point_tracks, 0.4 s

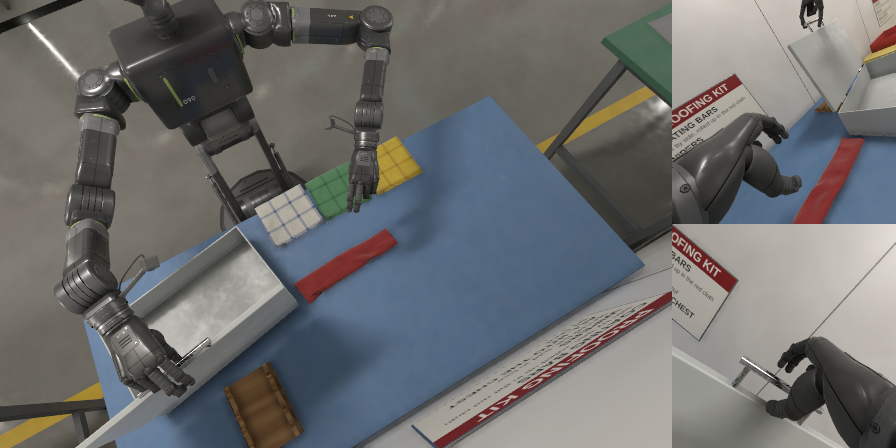R -281 271 690, 40 69 61, 52 38 -76, 50, tips 15 9 125, 24 74 126, 6 74 125, -10 40 66, -21 39 59. L 48 -66 1022, -8 76 64, 7 -64 77, 60, tips 15 -9 124, 24 -84 125, 6 -84 125, -10 -40 66, -22 -39 59. Base. Camera 2019, -6 -38 -92
0: (132.4, 339.1, 0.617)
1: (176.3, 359.4, 0.717)
2: (184.5, 385.6, 0.663)
3: (0.015, 0.009, 0.125)
4: (0.024, 0.074, 0.126)
5: (0.006, 0.074, 0.125)
6: (-0.010, 0.040, 0.066)
7: (-0.021, 0.039, 0.059)
10: (357.9, 159.8, 0.944)
11: (353.3, 190.1, 1.052)
12: (352.3, 207.6, 0.991)
13: (0.015, -0.009, 0.124)
14: (0.024, -0.084, 0.125)
15: (0.006, -0.084, 0.125)
16: (-0.010, -0.040, 0.066)
17: (-0.022, -0.039, 0.059)
base: (0.000, 0.000, 0.000)

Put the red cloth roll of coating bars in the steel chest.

0: (121.8, 329.7, 0.607)
1: (167.7, 351.2, 0.707)
2: (175.5, 377.7, 0.653)
3: (0.015, 0.008, 0.125)
4: (0.024, 0.078, 0.126)
5: (0.006, 0.079, 0.125)
10: (357.9, 159.9, 0.944)
11: (353.3, 190.1, 1.052)
12: (352.2, 207.7, 0.991)
14: (0.024, -0.085, 0.125)
17: (-0.021, -0.039, 0.059)
